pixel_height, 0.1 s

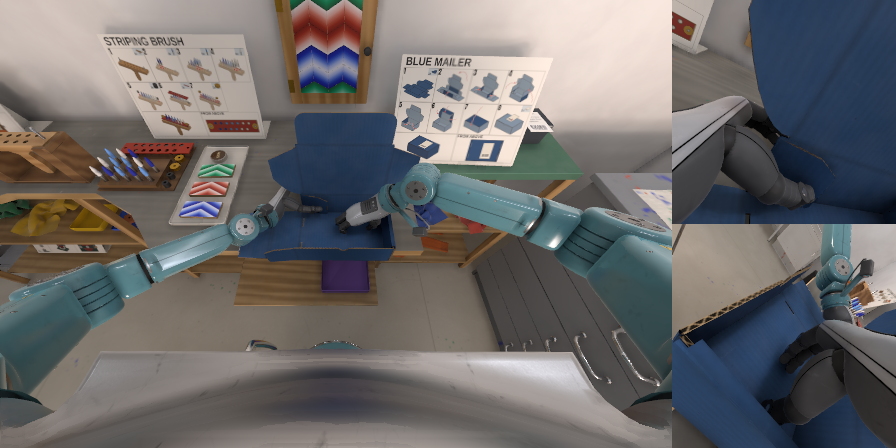R 59 522 322, -2 98 19, -100 -1 -8, 51, tips 14 15 124, 20 84 125, 4 78 125. L -59 504 418, 93 31 19, 20 0 -98, 67, tips 15 -4 124, 21 -86 125, 4 -87 125. Base. Head 0 57. Camera 540, 0 84 54, 100 0 0

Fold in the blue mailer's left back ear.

R358230005499500499485t502504500i501496500m500500500 L314196034500499500497t501497500i500500500m500500500 B500500500 E500500
